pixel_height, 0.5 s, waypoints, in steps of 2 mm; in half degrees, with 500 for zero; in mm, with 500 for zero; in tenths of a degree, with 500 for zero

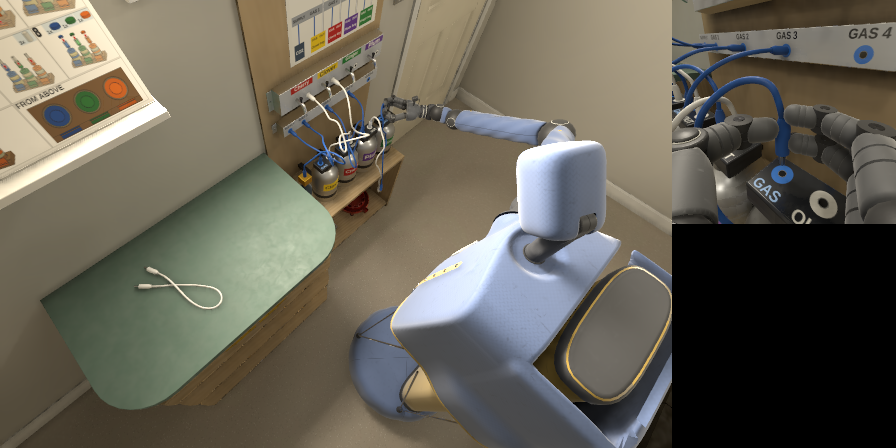R 276 1119 1240, -99 5 10, 10 2 99, 6, tips 0 -17 157, 15 9 160, -15 15 159. Base. Camera 1950, 4 88 48, 100 -5 0

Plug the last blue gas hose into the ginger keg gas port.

R380109410501501504494t500515490i500485491m500486493 B500500500
